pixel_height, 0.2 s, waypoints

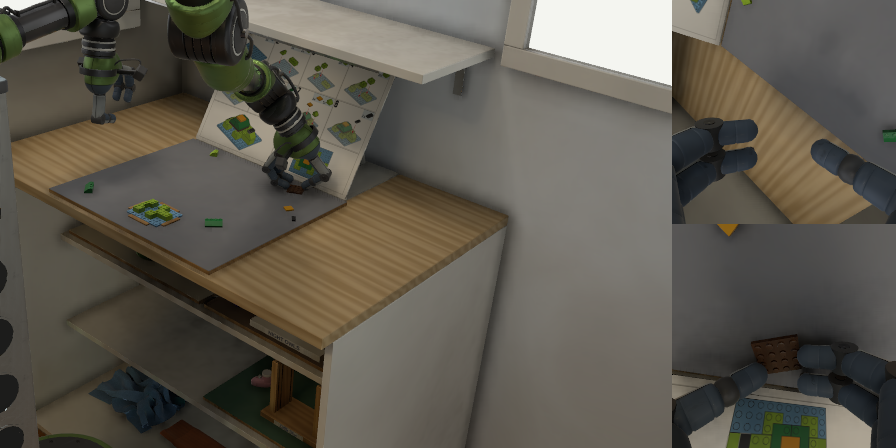R -19 768 1624, 3 97 26, -97 -4 26, 21, tips 0 -21 129, 12 18 130, -12 17 130. L -372 637 1635, 12 86 49, -20 50 -84, 38, tips 0 28 130, 12 -27 131, -12 -26 131. Base. Camera 779, 4 46 89, 100 -8 0

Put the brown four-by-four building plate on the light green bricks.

R294187010500500500484t500503499i500497500m500499500 L117109142500500500499t500500500i500500500m500500500 B500500500
